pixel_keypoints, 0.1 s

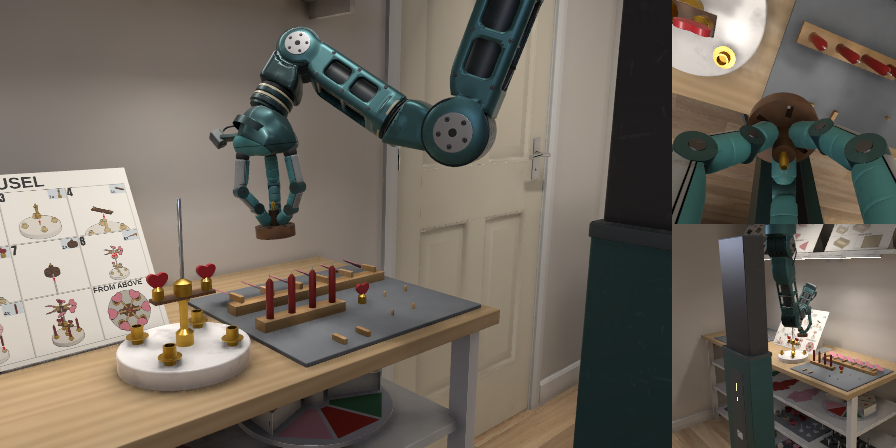R -93 -13 884, 9 98 17, 85 -16 49, 10, tips 0 -14 152, 11 7 152, -12 7 152. Base. Camera 1162, 0 -98 -18

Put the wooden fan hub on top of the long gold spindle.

R401323462405451464416447462t500508497i488494493m509495495 B500500500
